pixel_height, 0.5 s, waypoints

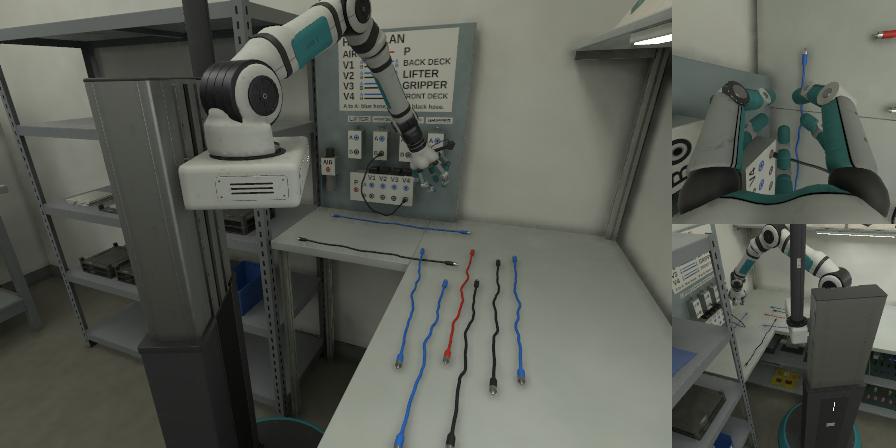R 341 347 1230, 51 85 14, -84 53 -14, 43, tips 0 -29 147, 28 -9 146, 18 24 146, -17 24 147, -28 -9 147. Base. Camera 530, -1 37 93, 100 2 0

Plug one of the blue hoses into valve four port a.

R442196134495535493493t500502501i499501501m499498500r501498500l502500500 B500500500
